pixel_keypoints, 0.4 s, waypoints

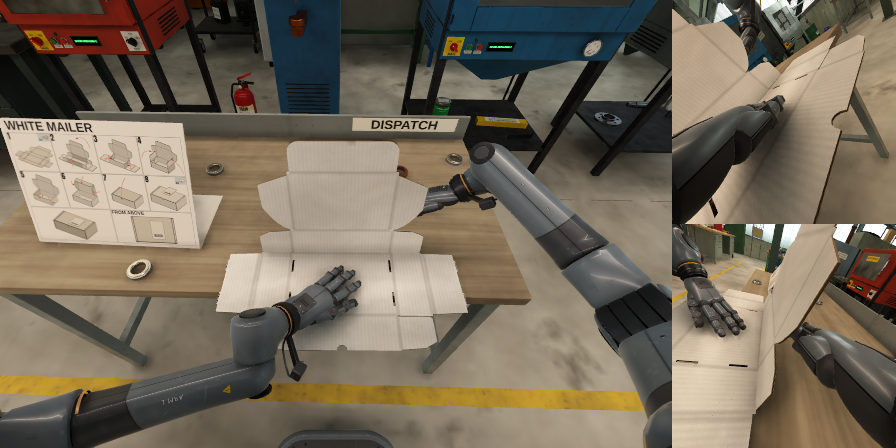R 187 18 717, -22 82 53, -92 -35 17, 27, tips 55 104 74, 33 143 96, 6 153 102, -22 145 97. L -22 208 675, 17 47 87, -66 71 -26, 30, tips 58 -103 74, 33 -144 95, 6 -156 97, -22 -146 94. Base. Head 0 50. Camera 1414, 0 -64 -77

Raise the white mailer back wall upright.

R592463504589541463566533462t504499500i500499501m500500500r500500500 L478615510482647506495626506t501500500i500500497m500507506r501508508 B500500500
